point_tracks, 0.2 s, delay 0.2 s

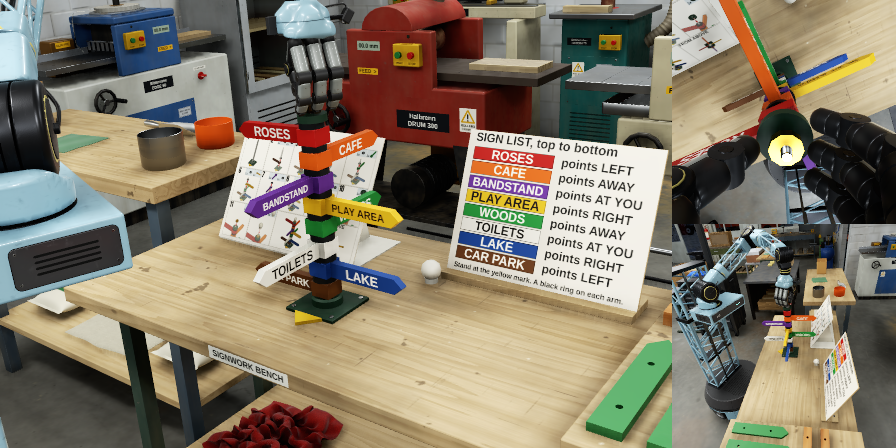R -48 -229 1429, 9 94 32, 40 26 -88, 42, tips 0 -34 176, 30 30 178, 0 31 178, -30 31 178. Base. Camera 711, -7 -93 -36
0: (301.7, 30.1, 1.390)
1: (302.2, 95.4, 1.456)
2: (314.9, 99.5, 1.402)
3: (0.000, -0.034, 0.176)
4: (0.030, 0.030, 0.178)
5: (0.000, 0.031, 0.178)
6: (-0.030, 0.031, 0.178)
base: (0.000, 0.000, 0.000)

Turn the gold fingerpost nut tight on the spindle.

0: (299.8, 30.1, 1.388)
1: (293.2, 97.6, 1.441)
2: (323.7, 96.6, 1.416)
3: (0.000, -0.033, 0.176)
4: (0.030, 0.031, 0.177)
